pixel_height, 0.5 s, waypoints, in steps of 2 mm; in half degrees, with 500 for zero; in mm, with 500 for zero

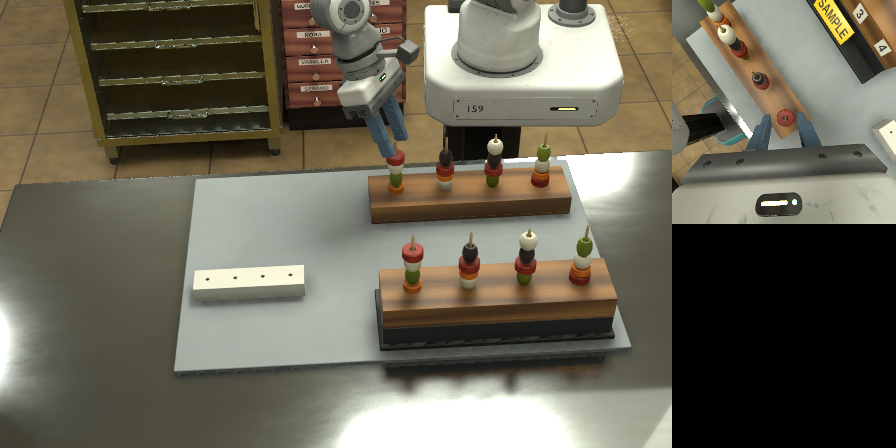R 52 895 1223, 33 93 -18, -47 0 -88, 36. Camera 1930, -3 65 76, 100 4 0

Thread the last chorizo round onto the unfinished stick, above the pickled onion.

R390083552500500500525
